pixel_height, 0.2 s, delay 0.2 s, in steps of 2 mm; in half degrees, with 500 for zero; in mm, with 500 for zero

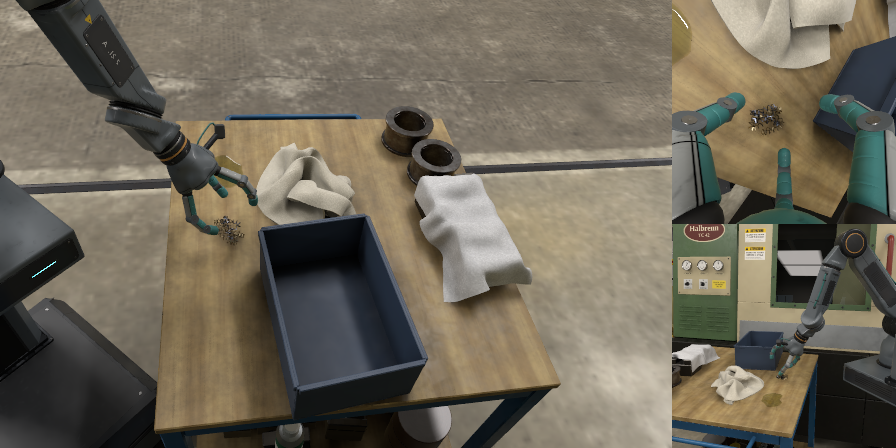R -126 746 674, 55 84 -1, 36 -25 -90, 92, tips 0 -57 147, 45 27 146, -45 27 146. Camera 1641, 8 75 65, 99 -11 0

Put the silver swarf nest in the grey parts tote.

R230220429498496506486t500506500i493495500m507495500
